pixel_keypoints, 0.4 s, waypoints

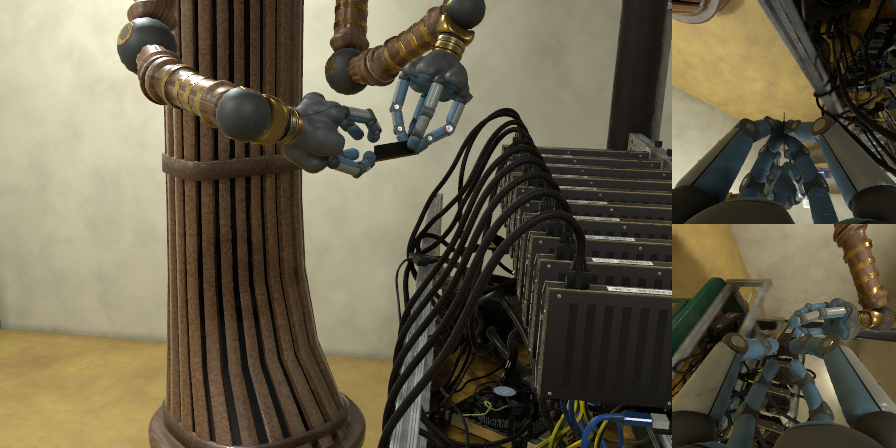R 44 -138 1463, 64 9 76, 66 -56 -50, 29, tips 0 -25 179, 24 0 178, 0 24 179, -24 0 179. L 144 -154 1572, -36 92 -13, 93 37 6, 5, tips 0 12 178, 12 0 178, 1 -12 178, -12 1 178. Camera 1392, 2 -97 -25

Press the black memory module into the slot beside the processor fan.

R497369523529399522550372521t500500500i500500500m500500501r500500500 L597291500580379500570373500t501486492i478507486m499521487r518494488
